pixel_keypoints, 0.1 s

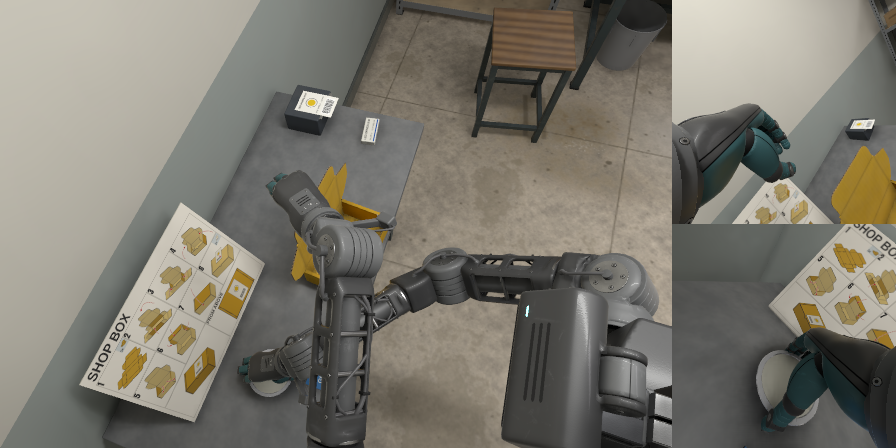R -154 367 1123, 5 44 90, -100 1 5, 96, tips 15 -10 123, 21 107 123, 4 108 124, -13 107 121. L -65 -41 817, -19 8 98, 55 84 3, 22, tips 15 -28 124, 21 -65 125, 4 -65 125, -12 -65 121. Base. Camera 1973, -8 -44 -89

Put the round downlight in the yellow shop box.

R424711481457724483412724483t499510502i499493502m500498500r501497501 L470448500467477500456451500t500500500m500499499r500499500 B500500500
